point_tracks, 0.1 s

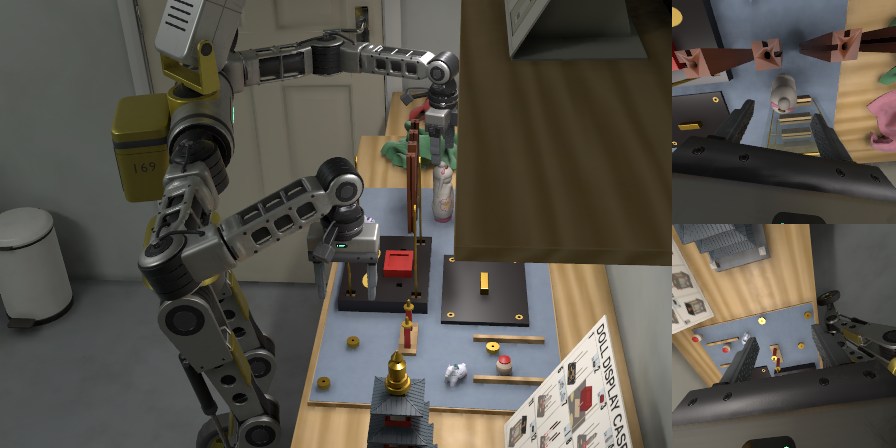R 18 111 1463, 6 84 54, -99 -2 14, 71. L 251 -171 2075, 6 84 54, 45 -50 74, 76. Base. Camera 1186, -6 -84 -54
0: (342.1, 229.0, 1.399)
1: (373.4, 290.5, 1.457)
2: (318.9, 288.9, 1.470)
10: (442.0, 103.5, 2.011)
11: (448.9, 141.2, 2.111)
12: (434.3, 159.4, 2.040)
base: (0.000, 0.000, 0.000)

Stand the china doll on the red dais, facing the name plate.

0: (341.8, 229.2, 1.399)
1: (373.3, 290.7, 1.457)
2: (318.7, 289.1, 1.470)
10: (442.0, 105.7, 2.014)
11: (449.1, 143.3, 2.113)
12: (434.0, 161.4, 2.043)
